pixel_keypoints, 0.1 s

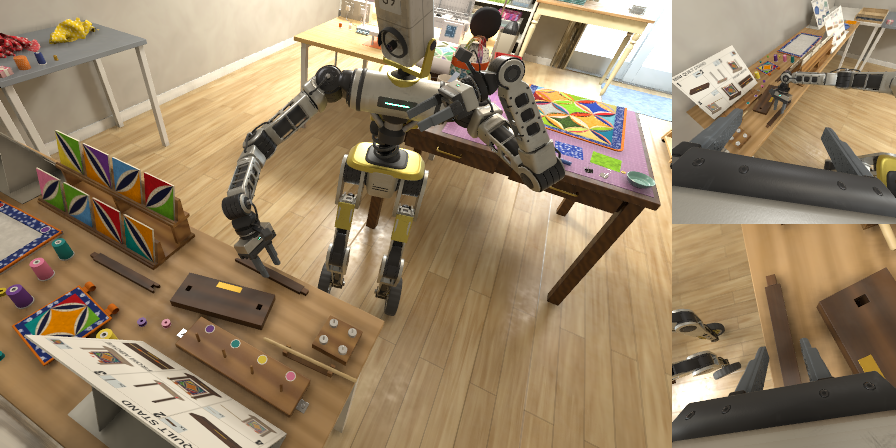R -189 124 1042, 34 82 47, -48 58 -66, 44. L 189 -244 837, -88 43 21, -2 -49 87, 110. Base. Camera 1659, 8 -72 -69

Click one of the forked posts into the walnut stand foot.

R418521509442559508429581508 L629302500
